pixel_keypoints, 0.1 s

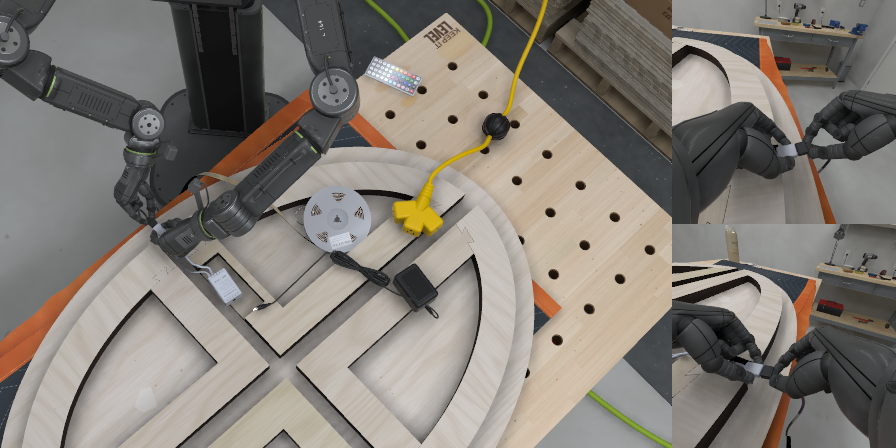R -383 -14 1686, 29 72 63, -73 59 -34, 0, tips 14 31 104, 17 47 105, 5 38 52, -9 37 47, -19 35 42. L -356 10 1680, -56 -20 81, 62 -75 24, 4, tips 8 -28 103, 13 -52 105, 6 -37 53, -8 -36 47, -18 -35 43. Camera 1643, 6 -38 -92

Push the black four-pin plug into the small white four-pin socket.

R285421500316482501306494499t506518493i500483492m500500500r500500500l501499501 L348525501327501500321511501t507483494i503518493m500500500r500501500l500500500
